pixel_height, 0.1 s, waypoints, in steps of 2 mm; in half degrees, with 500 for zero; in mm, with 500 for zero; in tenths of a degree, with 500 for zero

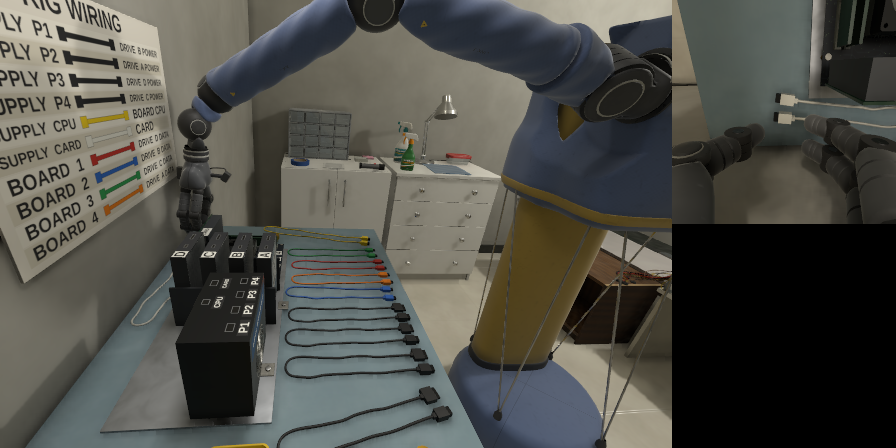R -358 366 770, -7 100 -1, 2 -1 -100, 42, tips 0 -33 176, 15 31 178, -15 31 178. Base. Camera 1231, 3 41 91, 100 -7 0

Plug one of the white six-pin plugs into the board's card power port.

R200228422500498500501t500500500i500500500m500500500 B500500501
